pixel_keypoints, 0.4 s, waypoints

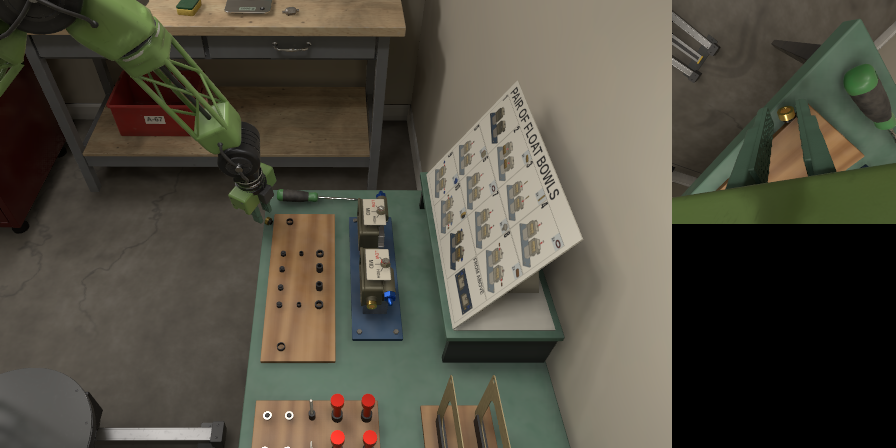R -177 -20 1306, 9 55 83, 51 -74 44, 26. Base. Camera 1866, 1 -67 -75

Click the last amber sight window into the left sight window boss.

R418449512424503511434482511 B500500500
